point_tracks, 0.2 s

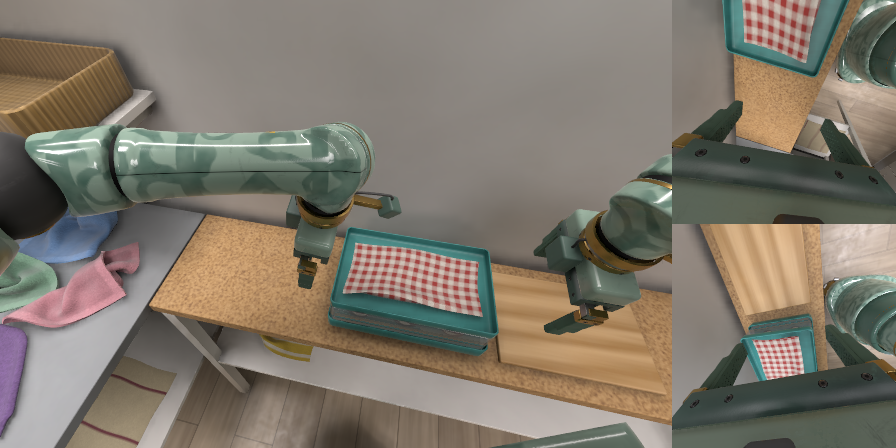R 314 93 464, 2 53 85, -20 83 -51, 110. L -34 38 507, -15 49 86, -20 84 -51, 110. Base. Head -8 50. Camera 622, 0 -64 -77
0: (606.7, 248.4, 0.362)
1: (542.6, 247.4, 0.497)
2: (555.7, 330.5, 0.431)
10: (322.2, 207.0, 0.404)
11: (303.8, 284.5, 0.474)
12: (322.8, 213.5, 0.540)
base: (0.000, 0.000, 0.000)
head: (-0.146, 0.872)

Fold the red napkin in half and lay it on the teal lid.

0: (610.2, 246.5, 0.361)
1: (545.6, 246.0, 0.496)
2: (559.2, 329.2, 0.429)
10: (320.5, 204.6, 0.403)
11: (302.0, 282.7, 0.473)
12: (321.2, 212.0, 0.540)
